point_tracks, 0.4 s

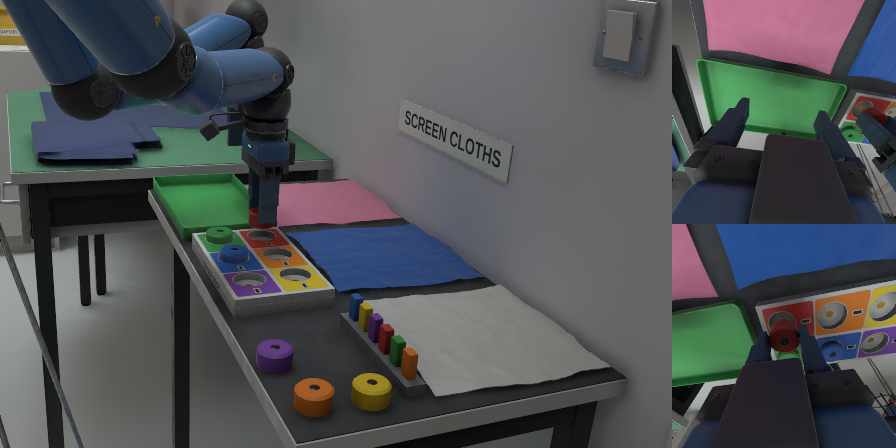R -119 -23 1214, -7 94 34, 39 34 -86, 42. L -171 -142 1366, -7 94 34, 38 34 -86, 94. Base. Camera 472, 7 -94 -34
0: (264.5, 137.0, 1.173)
1: (255.9, 203.1, 1.241)
2: (267.6, 215.4, 1.187)
10: (243.6, 79.3, 1.325)
11: (250.4, 153.2, 1.316)
12: (233.7, 137.6, 1.415)
base: (0.000, 0.000, 0.000)

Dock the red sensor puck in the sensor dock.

0: (264.0, 147.0, 1.182)
1: (256.5, 213.0, 1.245)
2: (266.3, 223.8, 1.200)
10: (243.6, 79.2, 1.324)
11: (250.5, 153.2, 1.316)
12: (233.7, 137.5, 1.414)
